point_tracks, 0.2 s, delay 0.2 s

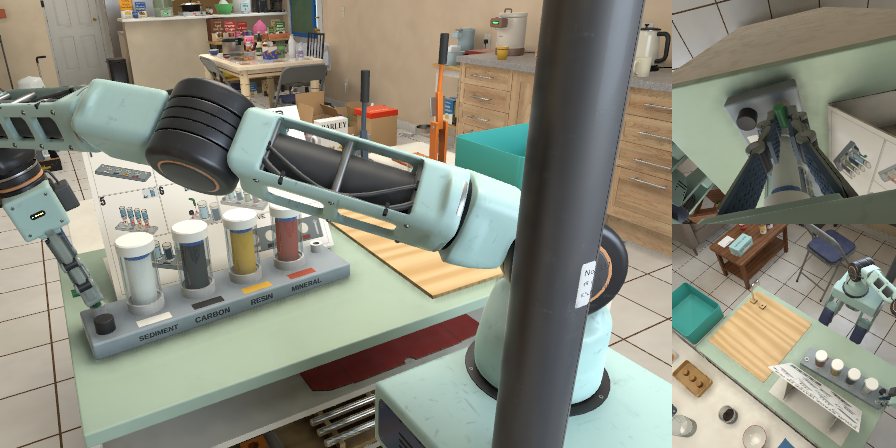R -376 99 824, 25 83 50, -53 -32 79, 11. Base. Camera 483, -2 -92 -39
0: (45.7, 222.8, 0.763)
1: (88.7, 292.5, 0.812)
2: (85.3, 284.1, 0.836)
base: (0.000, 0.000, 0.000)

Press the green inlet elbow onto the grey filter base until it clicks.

0: (46.4, 222.0, 0.764)
1: (90.4, 294.5, 0.805)
2: (84.8, 280.9, 0.844)
